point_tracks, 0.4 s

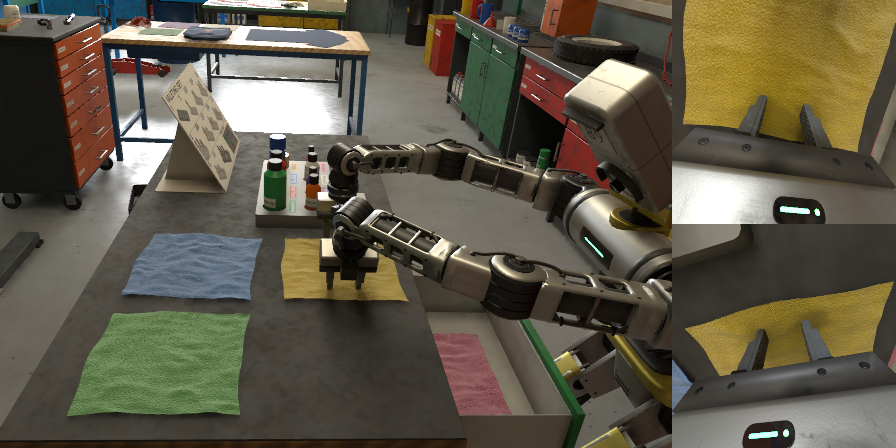R 7 45 1311, -6 89 46, 100 2 8, 47. L 17 122 1157, -8 63 77, 100 2 8, 47. Base. Camera 1474, 6 -89 -46
0: (341.3, 195.6, 1.256)
1: (323.7, 242.2, 1.308)
2: (352.3, 242.7, 1.314)
10: (348.6, 247.5, 1.065)
11: (359.2, 282.8, 1.160)
12: (326.8, 282.3, 1.154)
base: (0.000, 0.000, 0.000)

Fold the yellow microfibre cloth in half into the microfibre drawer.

0: (340.7, 196.5, 1.256)
1: (324.5, 243.2, 1.309)
2: (351.1, 243.6, 1.314)
10: (348.0, 249.0, 1.065)
11: (357.4, 284.1, 1.160)
12: (327.6, 283.7, 1.155)
